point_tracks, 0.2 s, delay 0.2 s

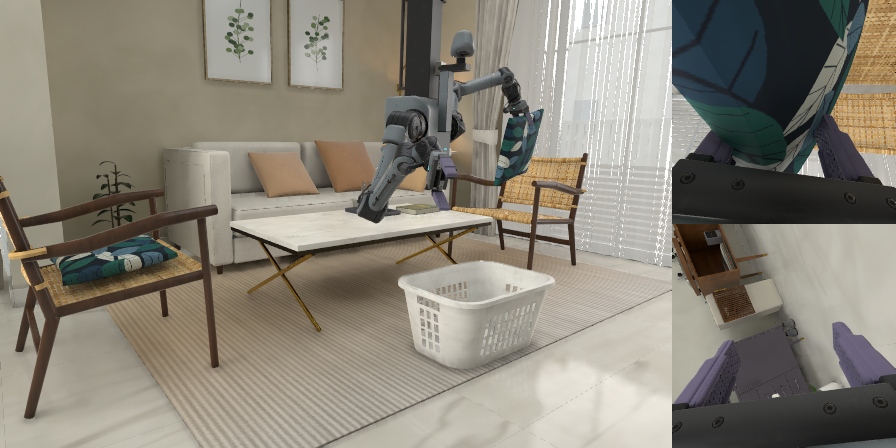R 288 -87 1231, 6 61 -79, -4 79 61, 94. L 1003 -533 2520, 51 79 34, -35 -16 92, 69. Base. Camera 815, 1 -98 -18
0: (435.7, 165.5, 1.326)
1: (450.2, 170.4, 1.196)
2: (442.2, 207.2, 1.266)
10: (515.4, 102.6, 2.480)
11: (518.1, 122.7, 2.561)
12: (530.2, 122.2, 2.479)
base: (0.000, 0.000, 0.000)

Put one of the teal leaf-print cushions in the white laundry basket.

0: (435.5, 165.3, 1.325)
1: (450.0, 170.2, 1.195)
2: (442.0, 207.0, 1.265)
10: (515.4, 102.7, 2.478)
11: (518.7, 122.7, 2.556)
12: (529.6, 122.3, 2.481)
